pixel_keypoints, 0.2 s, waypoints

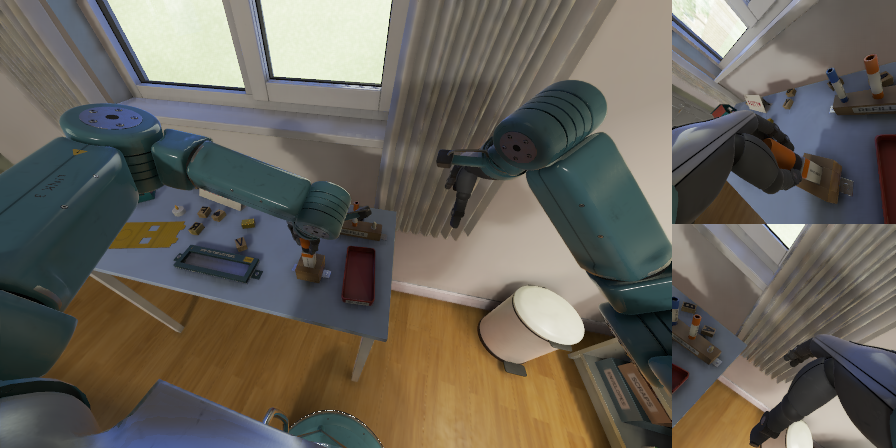R 238 -45 454, 0 69 73, 29 -70 66, 96, tips 15 -12 123, 21 106 124, 4 106 125. L -69 48 536, 0 69 73, 61 58 -54, 25, tips 15 -26 124, 25 -66 125, 5 -66 125. Base. Camera 546, 0 -69 -73

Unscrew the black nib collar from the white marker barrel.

R643382499 L465473500476539496464519504t500504500i500495500m500495500 B500500500
